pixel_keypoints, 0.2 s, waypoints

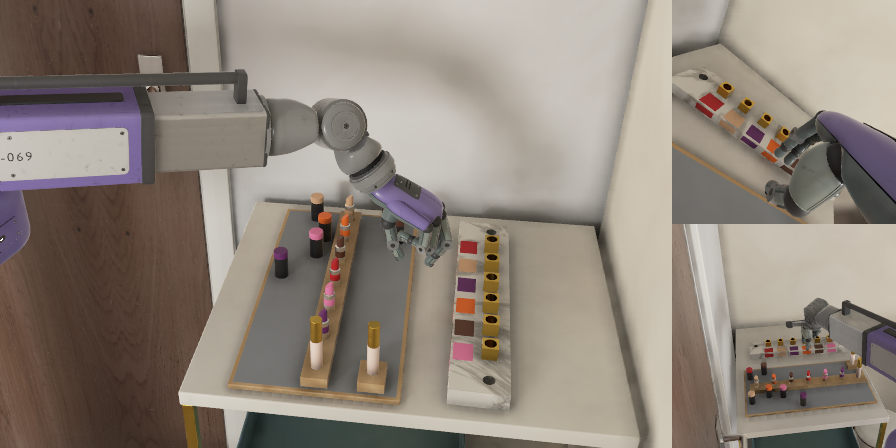R 113 41 1200, 0 84 55, 98 10 -16, 28, tips 15 26 122, 24 69 123, 6 69 123, -8 30 75, -18 31 66. Base. Camera 1619, 0 -83 -55

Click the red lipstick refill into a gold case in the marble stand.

R543426511524530510557536511t500500500i500500500m500500500r500501503l500501505 B500500500
